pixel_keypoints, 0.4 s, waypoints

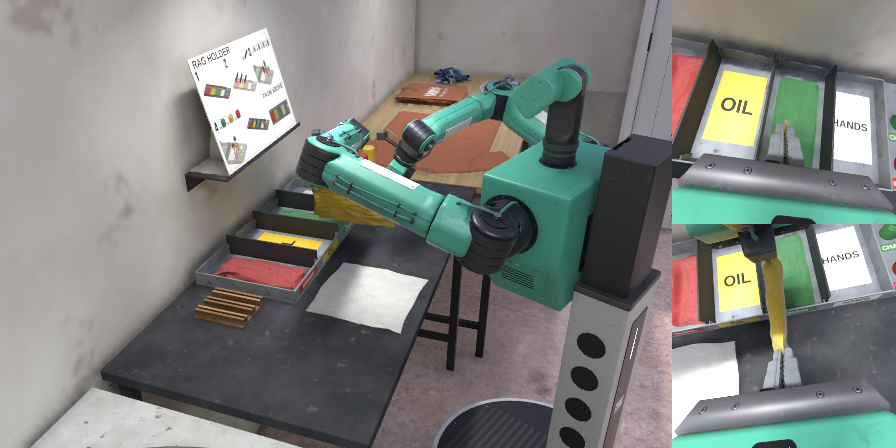R 134 -92 1766, -44 70 57, 36 -45 82, 3. L -53 -117 1833, -50 65 57, 35 -45 82, 3. Base. Camera 922, -3 -88 -47

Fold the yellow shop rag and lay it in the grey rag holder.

R543403514521451512524444516 L481402516463438517459444513 B500500500
